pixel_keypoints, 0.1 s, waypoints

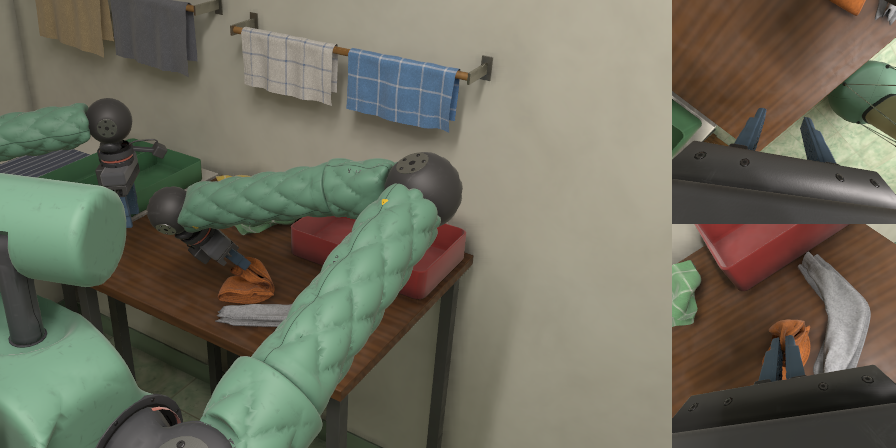R -191 76 1559, 53 48 69, 56 41 -72, 7. L -427 -19 1597, 7 87 48, 0 48 -88, 50. Camera 903, 2 -88 -48

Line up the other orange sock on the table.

R362516502401552499406560501 L283407500291497500298474500
